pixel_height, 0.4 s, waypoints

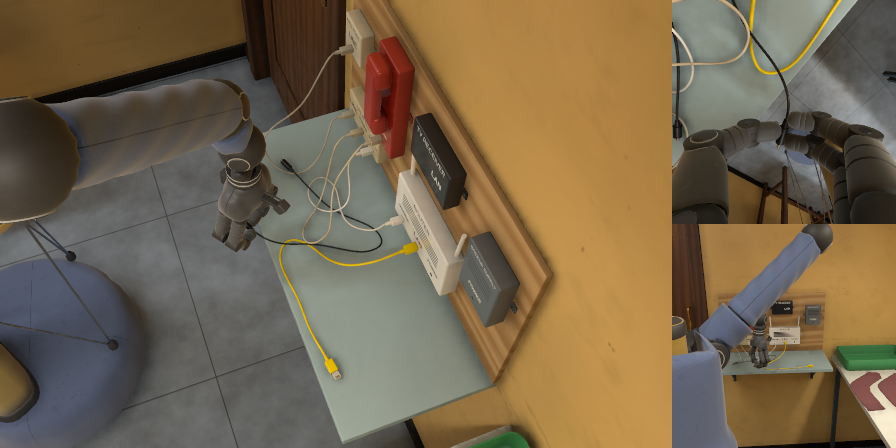R -163 1194 742, -6 100 5, -55 1 -84, 5, tips 0 -15 158, 15 13 160, -15 11 160. Base. Camera 1238, 0 85 53, 100 0 0

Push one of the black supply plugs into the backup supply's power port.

R247274056499512500495t500502499i500499499m500497498 B500500500
